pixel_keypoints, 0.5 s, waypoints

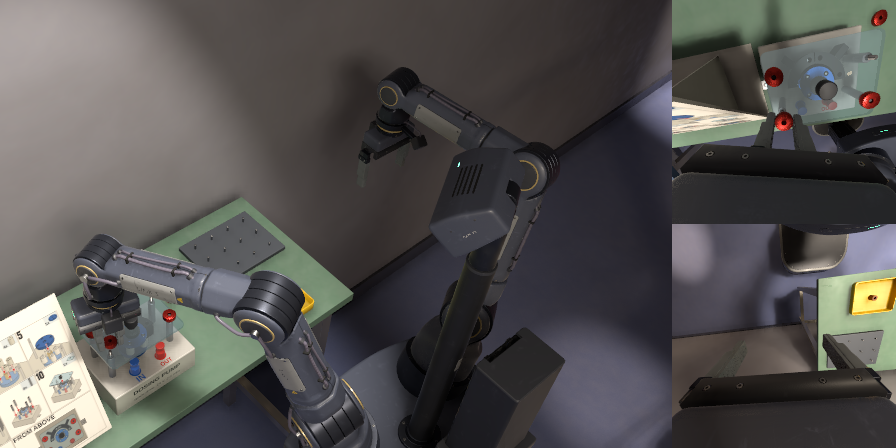R 100 -118 1868, -12 70 70, -73 42 -54, 110. L -419 216 1573, -12 70 71, 87 -27 41, 24. Base. Camera 1479, 12 -70 -71

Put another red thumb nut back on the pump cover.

R553356500 L269617502279675499269681505 B500500500
